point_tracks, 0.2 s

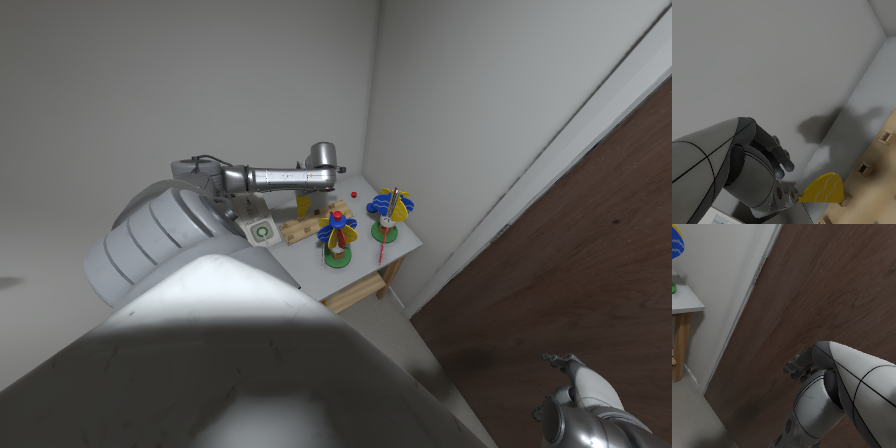R 438 340 473, 0 59 81, 69 -59 43, 104, tips 9 -10 133, 25 112 135, 7 113 135, -11 113 131. L -127 -150 889, -34 66 67, 33 75 -58, 18, tips 16 -33 135, 25 -68 136, 7 -68 135, -11 -43 71. Base. Head 43 54. Camera 1603, 0 -59 -81
0: (596.0, 383.5, 0.376)
1: (533.5, 412.0, 0.446)
2: (550.5, 359.3, 0.499)
3: (0.009, -0.010, 0.133)
4: (0.025, 0.112, 0.135)
5: (0.007, 0.113, 0.135)
6: (-0.011, 0.113, 0.131)
10: (311.0, 159.4, 0.809)
11: (304.1, 188.3, 0.878)
12: (301.8, 182.0, 0.900)
13: (0.016, -0.033, 0.135)
14: (0.025, -0.068, 0.136)
15: (0.007, -0.068, 0.135)
16: (-0.011, -0.043, 0.071)
base: (0.000, 0.000, 0.000)
head: (0.757, 0.939)

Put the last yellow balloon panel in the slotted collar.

0: (596.1, 383.5, 0.376)
1: (533.6, 412.1, 0.446)
2: (550.6, 359.4, 0.499)
10: (310.9, 167.8, 0.845)
11: (304.8, 195.4, 0.913)
12: (301.8, 189.3, 0.934)
16: (-0.011, -0.044, 0.070)
